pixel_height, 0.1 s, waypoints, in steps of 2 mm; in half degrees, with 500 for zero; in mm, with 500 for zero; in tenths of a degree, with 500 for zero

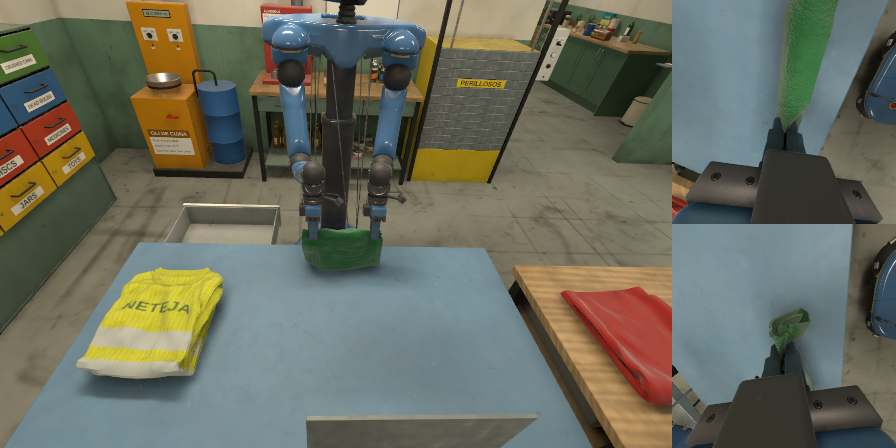R -46 740 809, 1 97 -25, -4 25 97, 9. L 169 742 822, 1 97 -25, -4 25 97, 8. Base. Camera 1690, 3 65 76, 100 -5 0

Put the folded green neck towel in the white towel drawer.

R312225485497500500496 L373226484497500499497 B500500500
